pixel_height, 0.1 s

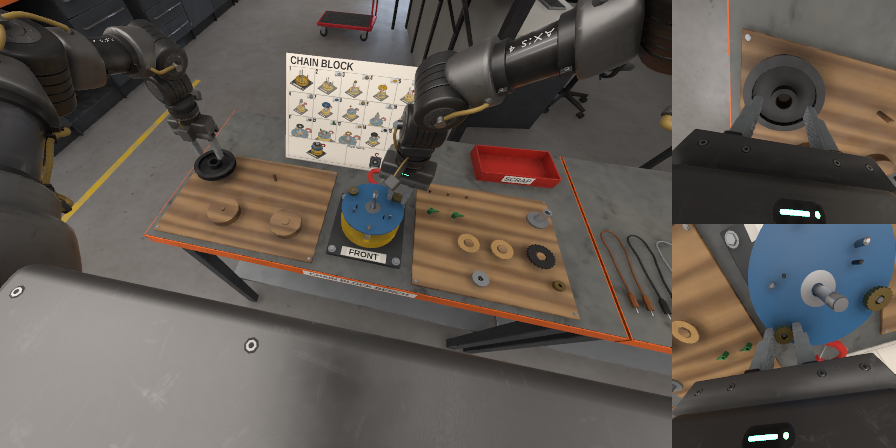R 157 484 374, 0 100 0, -92 0 38, 25. L -391 513 568, 0 100 0, 98 0 -22, 58. Base. Camera 588, 0 86 52, 100 0 0

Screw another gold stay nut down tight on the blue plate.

R396196104500523500495 L208152074 B500500500
